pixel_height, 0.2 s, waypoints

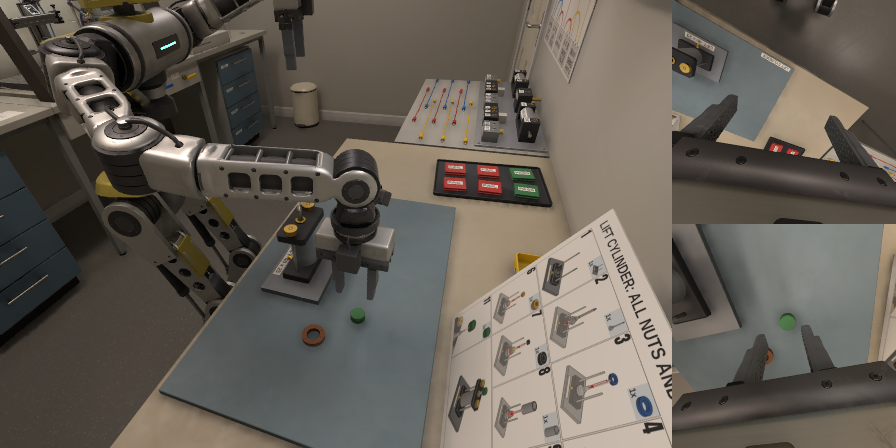R 12 440 408, -1 100 1, 95 1 -32, 43. L -94 167 826, 0 100 0, 7 0 100, 110. Base. Camera 526, -3 60 80, 100 5 0

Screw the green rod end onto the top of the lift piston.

R356300058499493499503 L295056359 B500500500
